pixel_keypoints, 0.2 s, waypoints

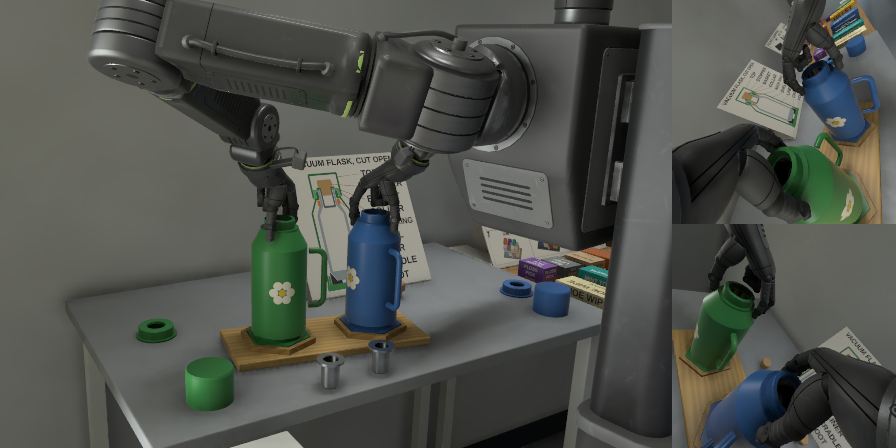R 67 -2 1153, -3 97 24, -79 -18 59, 65, tips 13 1 105, 20 79 105, 5 79 105, -8 34 53, -18 33 48. L -91 8 1093, -4 97 24, -30 22 -93, 64, tips 12 -2 105, 20 -79 105, 5 -78 105, -8 -34 53, -18 -33 48. Base. Camera 501, 3 -97 -26

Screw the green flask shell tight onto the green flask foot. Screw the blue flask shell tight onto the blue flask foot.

R540393498550505496525491501t501506500i499495501m500496500r500500500l500500500 L444399500426514516458505487t501494500i500506501m500506500r500500500l501500501 B500500500
